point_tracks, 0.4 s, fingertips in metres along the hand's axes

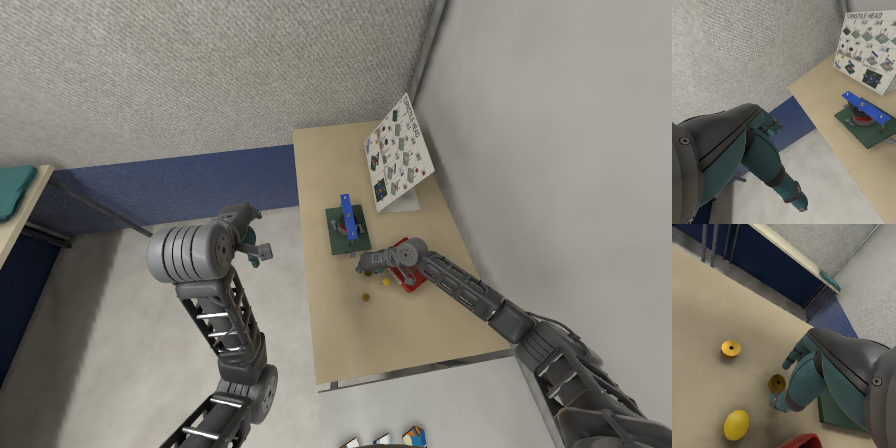R 119 176 831, 0 45 89, -100 -6 3, 28, tips 15 17 124, 15 76 125, 6 44 74, -10 40 66. L -182 32 508, 0 46 89, 15 88 -45, 96, tips 15 12 123, 21 -106 124, 4 -106 125, -13 -107 122. Base. Head -9 63. Camera 846, 0 -46 -89
0: (371.8, 260.7, 0.724)
1: (373.4, 270.9, 0.831)
2: (360.5, 270.1, 0.832)
3 thumb: (0.015, 0.017, 0.124)
4 index: (0.015, 0.076, 0.125)
5 middle: (0.006, 0.044, 0.074)
6 ring: (-0.010, 0.040, 0.066)
10: (233.3, 210.1, 0.401)
11: (254.3, 261.4, 0.482)
12: (254.9, 214.8, 0.534)
13 thumb: (0.015, 0.012, 0.123)
14 index: (0.021, -0.106, 0.124)
15 middle: (0.004, -0.106, 0.125)
16 ring: (-0.013, -0.107, 0.122)
base: (0.000, 0.000, 0.000)
head: (-0.150, 1.098)

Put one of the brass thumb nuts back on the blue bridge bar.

0: (371.4, 261.4, 0.732)
1: (373.1, 271.5, 0.838)
2: (360.3, 270.7, 0.839)
10: (233.4, 210.2, 0.401)
11: (254.5, 261.4, 0.482)
12: (255.1, 214.9, 0.534)
head: (-0.150, 1.097)
